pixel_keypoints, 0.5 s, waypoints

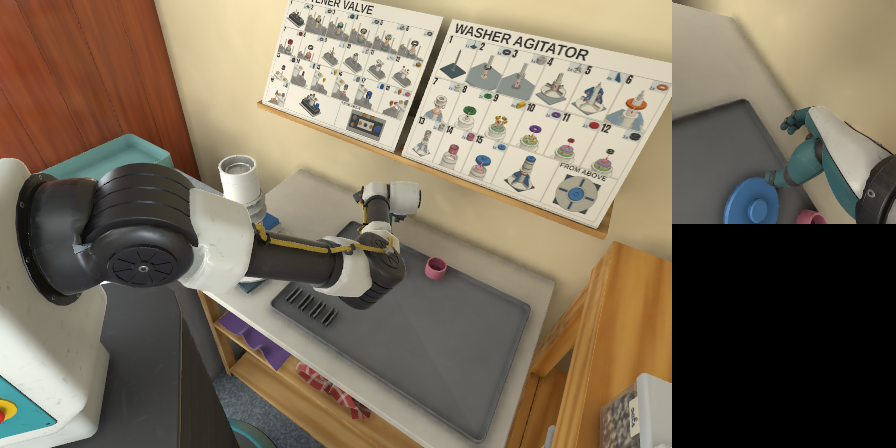R 144 10 1068, -4 73 68, 11 -67 73, 71, tips 15 4 125, 23 90 126, 6 90 125, -10 40 66, -22 39 60. Base. Camera 820, 3 -73 -68

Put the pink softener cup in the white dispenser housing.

R609494451595560453603525457t500500500i500500500m500500500l500500500 B500500500
